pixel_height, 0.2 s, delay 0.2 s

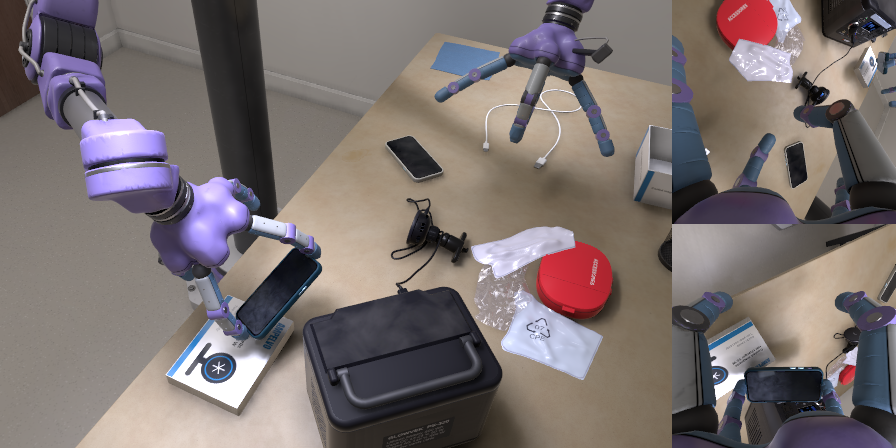R -132 634 565, 35 89 28, 94 -34 -10, 185, tips 0 -102 179, 101 0 179, 2 103 179, -103 -2 179. L 312 588 826, -33 78 -53, -30 -62 -73, 46, tips 0 33 179, 146 0 157, 0 -33 179, -146 0 157. Camera 736, 0 70 71, 100 0 0

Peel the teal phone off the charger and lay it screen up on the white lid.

R221282089486478523485t500500500i500500500m465454498r549534499 L517130148500500500499i500500500m500500500r500500500
